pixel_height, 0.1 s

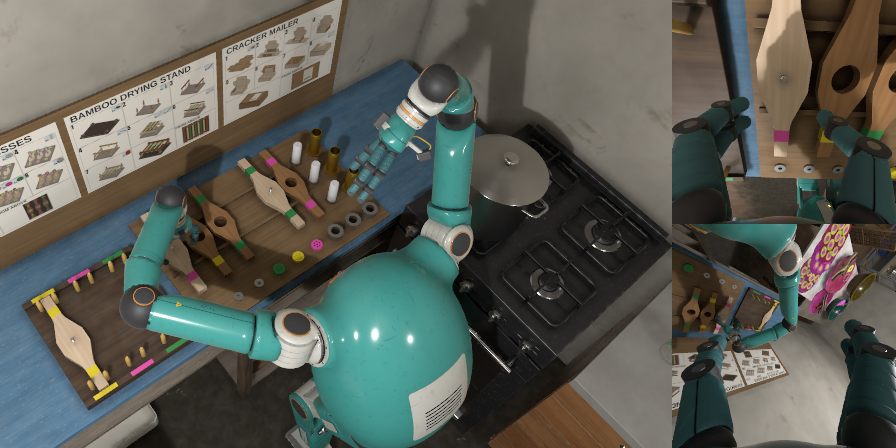R 172 964 743, -53 75 -41, -6 -51 -86, 126, tips 0 -75 146, 12 74 147, -12 74 147. L -227 1514 873, 0 100 0, 77 0 64, 75, tips 0 46 146, 12 -46 147, -12 -46 147. Base. Camera 1600, 11 83 54, 99 -13 0

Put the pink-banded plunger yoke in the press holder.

R356177636i500500500m500500500 L180253072500500500501t500500500i500500500m500500500 B500500500
